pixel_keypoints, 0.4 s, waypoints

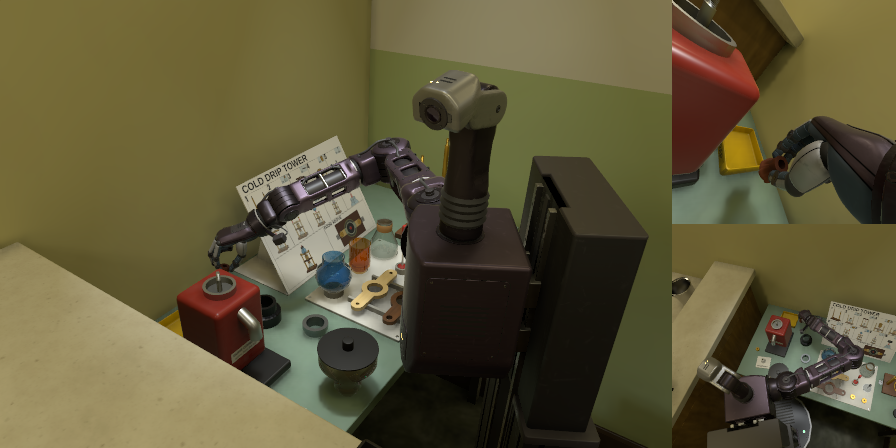R -251 96 1254, -29 85 43, -94 -17 -30, 13, tips 12 25 104, 21 49 105, 5 51 105, -8 36 47, -18 35 43. Base. Camera 860, 0 -87 -50

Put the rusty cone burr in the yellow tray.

R371491500375561501366563500t502514496i498491497m500494497r500499501l500500500 B500500500
